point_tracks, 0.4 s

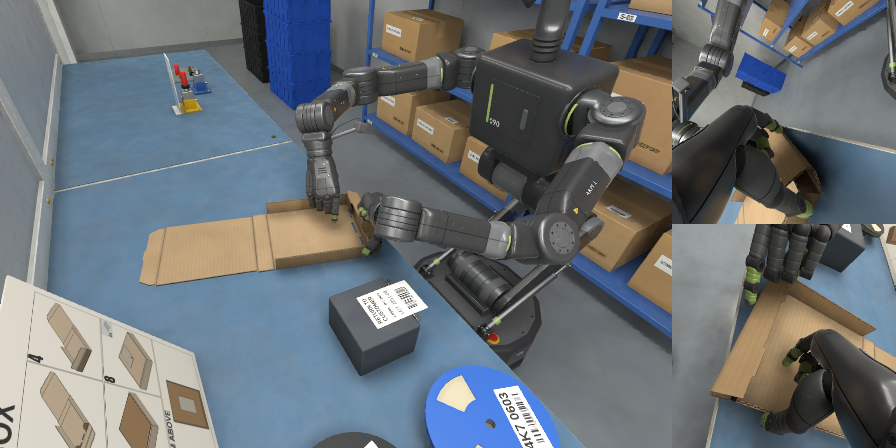R -8 -40 949, 7 62 78, 11 78 -62, 45, tips 14 2 124, 15 81 125, 6 43 73, -10 40 65, -21 40 58. L 79 14 856, -32 50 80, -24 78 -58, 67, tips 15 11 123, 15 -98 125, 6 -43 74, -10 -40 66, -22 -39 59. Base. Camera 1386, 2 -78 -62
0: (327.7, 172.2, 0.855)
1: (330.4, 197.5, 0.969)
2: (333.0, 217.1, 0.929)
3: (0.014, 0.002, 0.124)
4: (0.015, 0.081, 0.125)
5: (0.006, 0.043, 0.073)
6: (-0.010, 0.040, 0.065)
7: (-0.021, 0.040, 0.058)
10: (394.2, 199.5, 0.760)
11: (366.6, 244.7, 0.831)
12: (373.6, 214.3, 0.881)
13: (0.015, 0.011, 0.123)
14: (0.015, -0.098, 0.125)
15: (0.006, -0.043, 0.074)
16: (-0.010, -0.040, 0.066)
17: (-0.022, -0.039, 0.059)
base: (0.000, 0.000, 0.000)

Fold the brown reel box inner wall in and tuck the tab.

0: (328.0, 174.7, 0.858)
1: (330.7, 199.4, 0.972)
2: (333.2, 218.2, 0.935)
3: (0.015, 0.007, 0.124)
4: (0.015, 0.083, 0.125)
10: (396.3, 195.7, 0.786)
11: (367.6, 241.4, 0.843)
12: (374.3, 222.4, 0.893)
13: (0.015, -0.006, 0.126)
17: (-0.021, -0.039, 0.060)
